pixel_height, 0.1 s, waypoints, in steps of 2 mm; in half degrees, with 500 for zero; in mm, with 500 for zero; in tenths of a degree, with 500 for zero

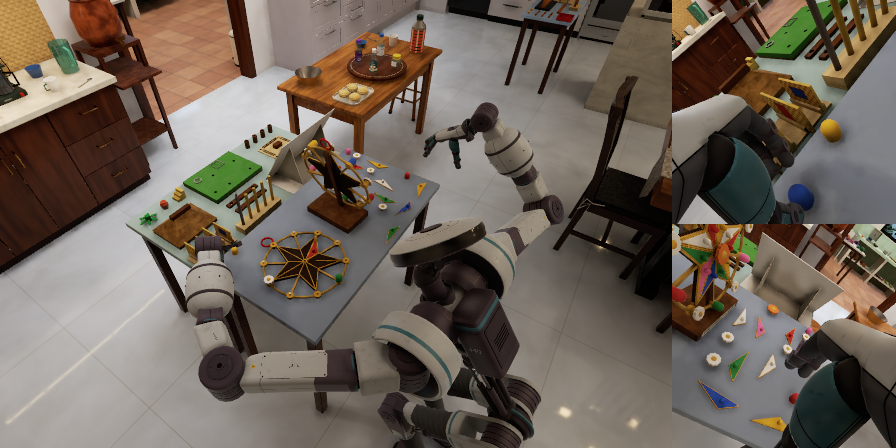R 419 995 1345, 0 100 0, -79 0 62, 119, tips 21 -14 152, 30 130 154, 6 130 155. L -484 1223 1000, -2 100 3, 49 3 -87, 42, tips 22 -27 153, 34 -89 154, 9 -89 154. Base. Camera 2085, -1 71 70, 100 2 0

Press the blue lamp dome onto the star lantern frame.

R441158545 L218261431500499500501t500500500i500500500m500500500 B500500500
